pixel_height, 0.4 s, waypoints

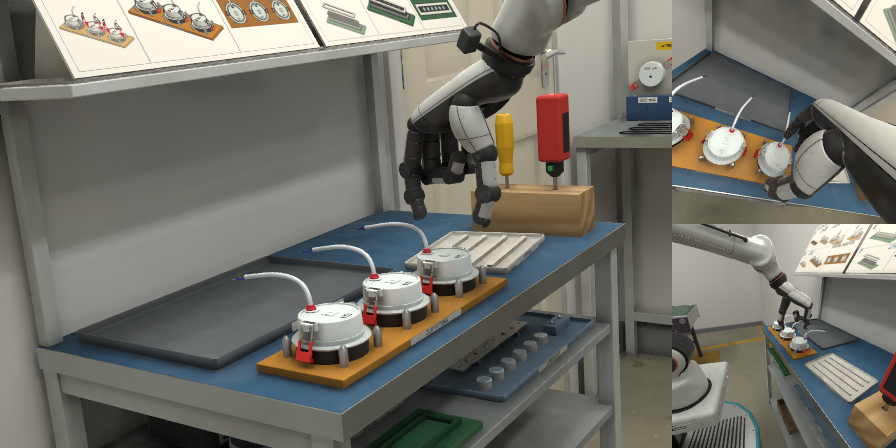R 124 247 1149, -6 99 -9, -65 3 76, 56, tips 21 14 176, 21 121 178, 9 62 105, -14 57 94, -30 56 84. Base. Camera 372, -2 22 98, 100 9 0

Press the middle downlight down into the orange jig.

R415233107504527493506t500495500i500503500m500500499r499500499l500500500 B500500500
